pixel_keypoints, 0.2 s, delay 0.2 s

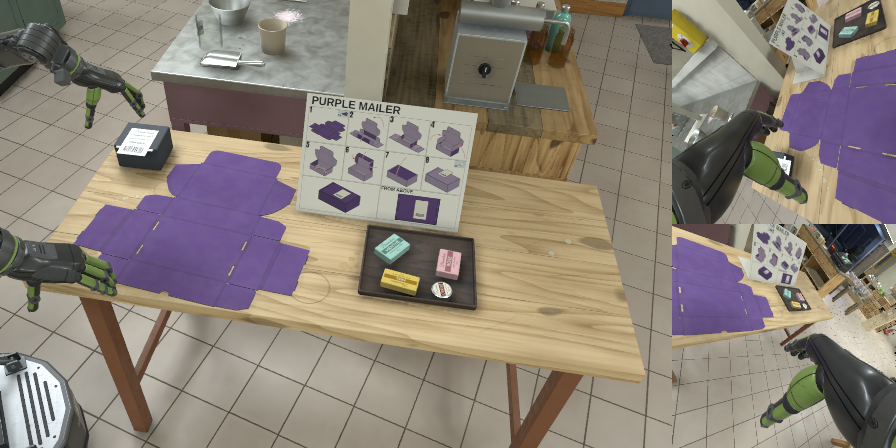R -435 112 962, -5 71 70, 88 -31 37, 96, tips 15 -12 123, 21 106 124, 4 106 125, -13 107 122, -28 104 102. L -504 -243 1336, -5 71 70, -88 31 -37, 96, tips 15 12 123, 21 -106 124, 4 -106 125, -13 -107 122, -28 -104 102. Base. Camera 1051, 5 -71 -70

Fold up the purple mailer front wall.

R215526500199620500272583500 L268270500 B493428548
